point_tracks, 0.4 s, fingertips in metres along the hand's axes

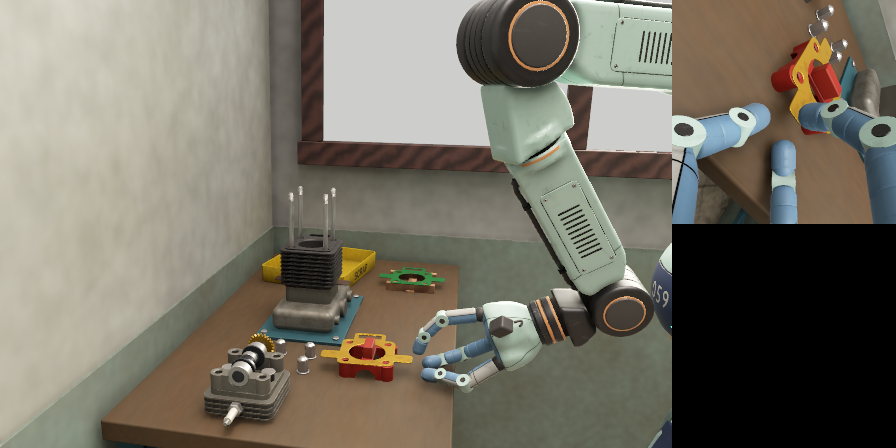R 127 187 834, -89 37 26, -5 -65 76, 23, tips 0 -20 146, 17 10 146, -17 9 146. Base. Camera 411, 1 -97 -25
0: (512.9, 331.1, 0.802)
1: (430.6, 373.0, 0.817)
2: (425.5, 347.2, 0.850)
3 thumb: (0.000, -0.020, 0.146)
4 index: (0.017, 0.010, 0.146)
5 middle: (-0.017, 0.009, 0.146)
base: (0.000, 0.000, 0.000)

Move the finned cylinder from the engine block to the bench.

0: (499.2, 277.4, 0.797)
1: (429.1, 354.4, 0.783)
2: (413.6, 287.9, 0.886)
3 thumb: (0.000, -0.065, 0.147)
4 index: (0.057, 0.032, 0.146)
5 middle: (-0.057, 0.033, 0.146)
